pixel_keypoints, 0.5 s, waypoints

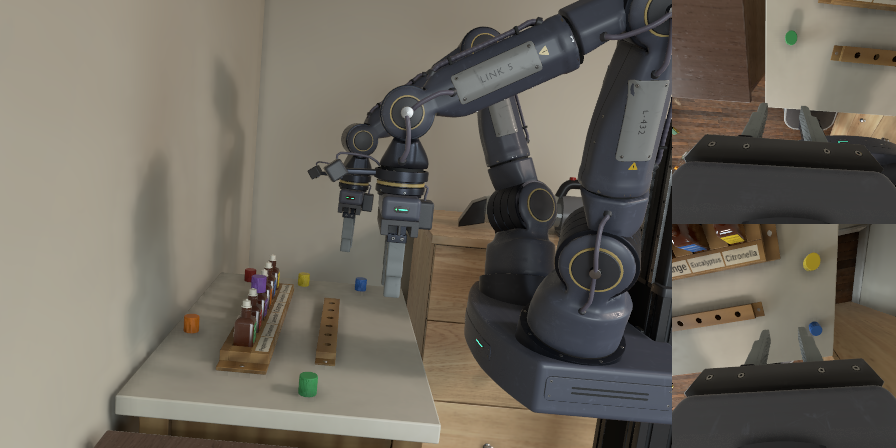R 23 43 1320, -12 98 17, 10 -16 98, 40. L 73 78 822, -8 98 17, 3 -17 98, 46. Base. Camera 383, 8 -98 -17

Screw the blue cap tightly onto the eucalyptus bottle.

R530482556534564561518554549 L562453500552576500555595500 B500500500
